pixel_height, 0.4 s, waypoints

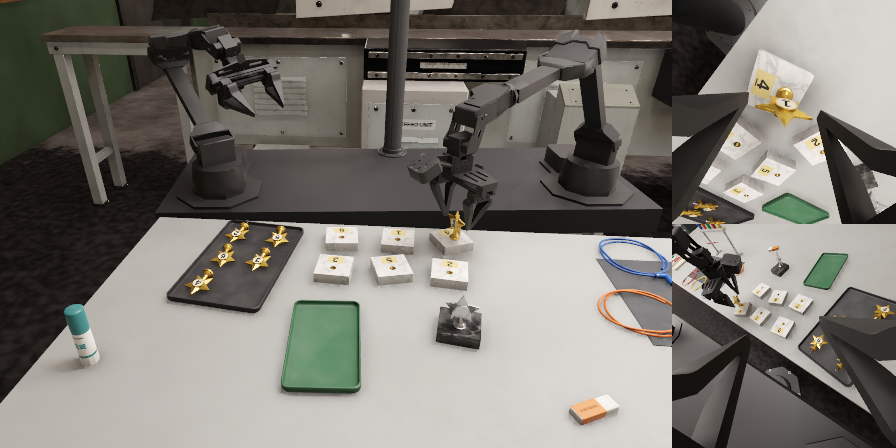R -140 271 957, 56 55 -61, -77 8 -63, 66. L 232 457 841, -1 100 -1, 45 -1 -89, 66. Camera 526, 0 49 87, 100 0 0

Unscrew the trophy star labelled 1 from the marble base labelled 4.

R265107255500500500500 L455217069500500500474
